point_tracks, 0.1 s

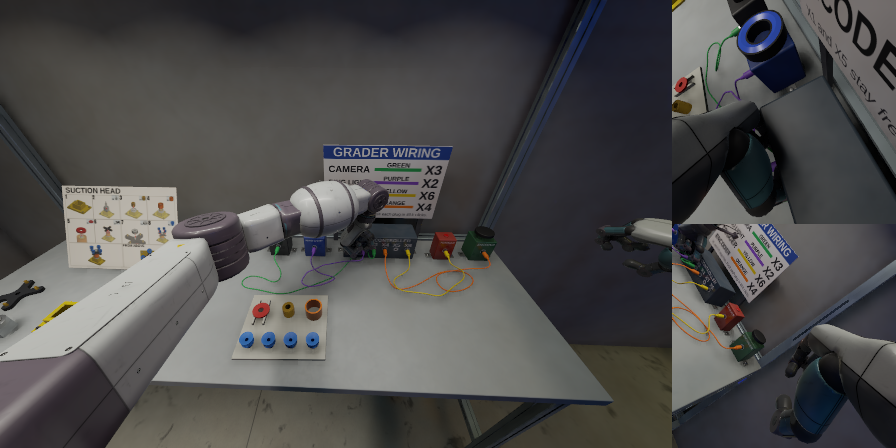R 710 81 570, 13 50 86, -45 -74 50, 17, tips 24 32 133, 25 84 135, 9 55 93. L 102 111 841, 45 72 53, 89 -43 -17, 0, tips 23 -42 132, 27 -69 135, 9 -56 79. Base. Camera 1494, 0 -82 -57
0: (668.7, 233.3, 0.467)
1: (622.2, 260.9, 0.561)
2: (606.7, 249.1, 0.579)
3: (0.024, 0.032, 0.133)
4: (0.025, 0.084, 0.135)
5: (0.009, 0.055, 0.093)
10: (348.8, 230.1, 0.777)
11: (364.6, 251.4, 0.839)
12: (359.8, 253.5, 0.843)
13: (0.023, -0.042, 0.132)
14: (0.027, -0.069, 0.135)
15: (0.009, -0.056, 0.079)
base: (0.000, 0.000, 0.000)

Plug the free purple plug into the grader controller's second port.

0: (668.7, 233.2, 0.467)
1: (622.3, 260.9, 0.560)
2: (606.7, 249.0, 0.579)
4: (0.026, 0.084, 0.135)
10: (348.9, 230.4, 0.777)
11: (364.7, 251.6, 0.839)
12: (359.9, 253.8, 0.842)
13: (0.024, -0.043, 0.131)
14: (0.027, -0.070, 0.133)
15: (0.009, -0.055, 0.084)
